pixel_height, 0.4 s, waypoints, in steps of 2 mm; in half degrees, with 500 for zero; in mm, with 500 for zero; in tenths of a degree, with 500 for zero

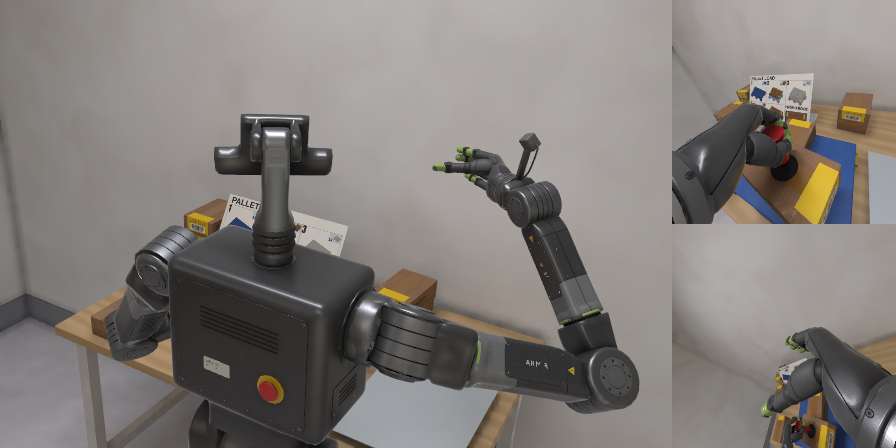R 246 441 1294, -86 3 52, 52 2 86, 96, tips 15 -12 123, 21 106 124, 4 106 125, -13 107 122, -28 104 102. L -51 830 1444, 39 84 38, 25 30 -92, 0, tips 23 -52 118, 23 -63 122, 5 -70 124, -8 -30 82, -18 -32 68. Base. Camera 1832, 2 41 91, 100 -5 0

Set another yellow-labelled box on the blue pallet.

R451159696500500500500t500500500 L295316478501480501500t492473480i498516495m500515493r498496509l499500500 B500500500
